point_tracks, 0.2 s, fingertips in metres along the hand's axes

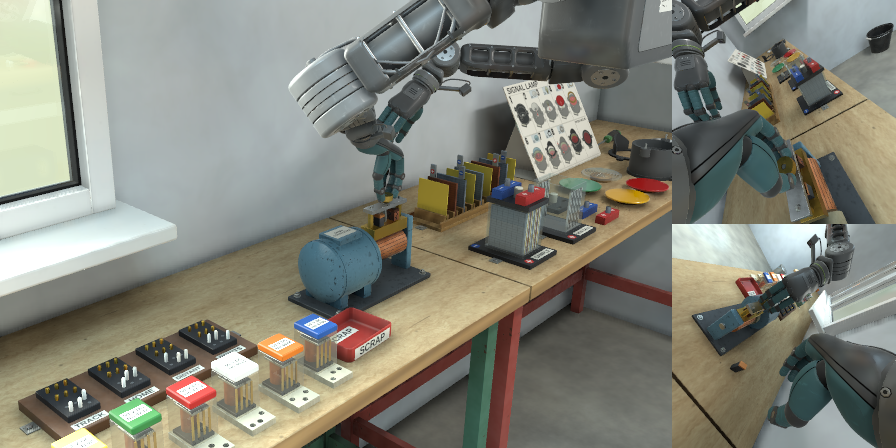R 133 -194 1793, -37 78 50, -54 25 -80, 46, tips 15 16 124, 21 77 125, 4 77 125, -12 78 122. L 104 -62 1592, 0 94 35, -59 29 -76, 22, tips 14 -29 124, 22 -65 125, 4 -67 126, -12 -59 122. Base. Camera 707, 2 -93 -36
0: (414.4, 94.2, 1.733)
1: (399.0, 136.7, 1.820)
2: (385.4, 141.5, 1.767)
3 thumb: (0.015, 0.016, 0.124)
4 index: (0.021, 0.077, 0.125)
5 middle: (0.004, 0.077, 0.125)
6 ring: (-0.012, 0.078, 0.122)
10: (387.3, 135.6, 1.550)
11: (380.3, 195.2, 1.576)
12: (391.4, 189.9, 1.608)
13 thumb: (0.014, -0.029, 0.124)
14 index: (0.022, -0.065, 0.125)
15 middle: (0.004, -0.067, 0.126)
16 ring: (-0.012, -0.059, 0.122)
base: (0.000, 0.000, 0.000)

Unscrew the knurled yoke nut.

0: (414.5, 94.2, 1.733)
1: (399.1, 136.8, 1.820)
2: (385.5, 141.6, 1.767)
4 index: (0.021, 0.078, 0.125)
10: (387.9, 135.6, 1.550)
11: (385.5, 194.6, 1.580)
12: (387.9, 190.4, 1.605)
13 thumb: (0.017, -0.036, 0.122)
14 index: (0.021, -0.059, 0.124)
15 middle: (0.004, -0.062, 0.124)
